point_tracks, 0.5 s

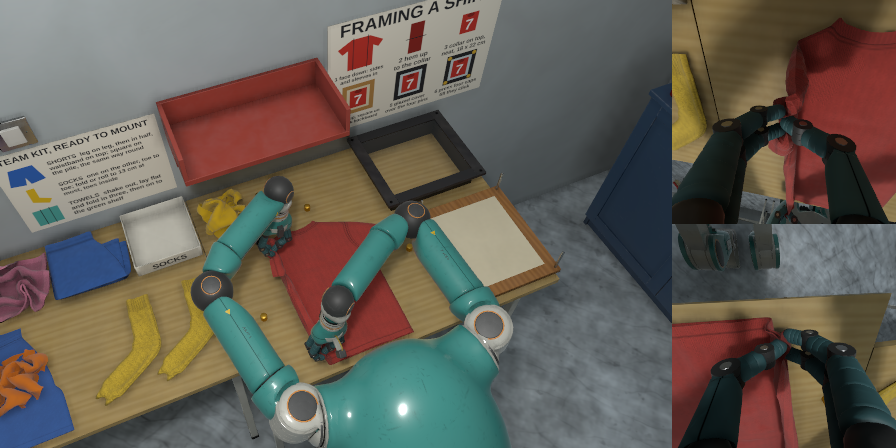R -33 324 1541, -16 64 75, -89 23 -39, 0, tips 0 -5 142, 12 7 145, -12 7 145. L -173 69 1662, -14 64 75, 90 -23 36, 0, tips 0 5 142, 12 -6 145, -12 -5 144. Base. Camera 1491, 1 -59 -81
0: (329.1, 326.5, 1.451)
1: (325.4, 349.6, 1.545)
2: (318.3, 352.0, 1.537)
3: (0.000, -0.005, 0.142)
4: (0.012, 0.007, 0.145)
5: (-0.012, 0.007, 0.145)
10: (274.7, 219.8, 1.572)
11: (275.1, 247.2, 1.666)
12: (268.2, 249.0, 1.659)
13: (0.000, 0.005, 0.142)
14: (0.012, -0.006, 0.145)
15: (-0.012, -0.005, 0.144)
base: (0.000, 0.000, 0.000)

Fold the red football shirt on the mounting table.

0: (334.0, 324.3, 1.454)
1: (328.8, 347.9, 1.547)
2: (321.7, 350.3, 1.538)
3: (0.000, 0.011, 0.133)
4: (0.012, -0.007, 0.138)
5: (-0.012, -0.008, 0.138)
10: (284.4, 215.9, 1.575)
11: (283.1, 243.7, 1.669)
12: (276.3, 245.3, 1.661)
13: (0.000, -0.011, 0.133)
14: (0.012, 0.008, 0.138)
15: (-0.012, 0.008, 0.138)
